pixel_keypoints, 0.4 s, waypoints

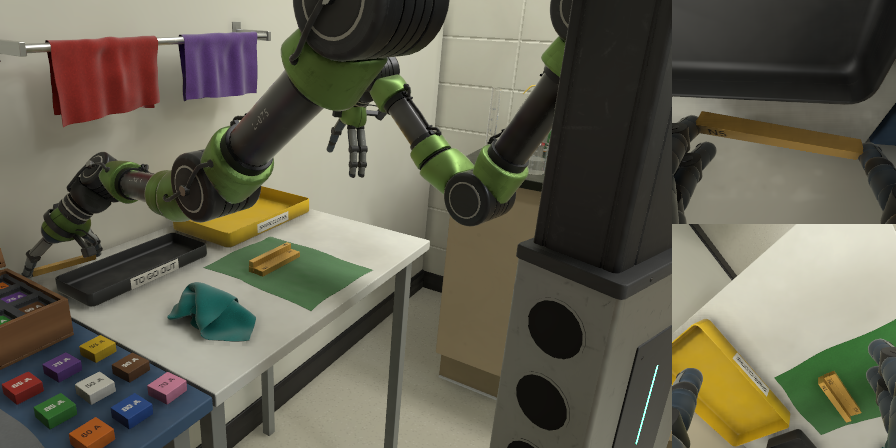R 18 -155 1332, -17 88 45, 42 48 -77, 126, tips 0 -75 146, 12 74 147, -12 74 147. L -565 72 1163, -41 62 67, -66 31 -68, 118, tips 0 68 147, 12 -71 147, -12 -63 149. Base. Camera 549, 2 -93 -37

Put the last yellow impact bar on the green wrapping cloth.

R515327501t500500500i500500500m500500500 L232483493196554498256523489t500495501i500510503m500500500
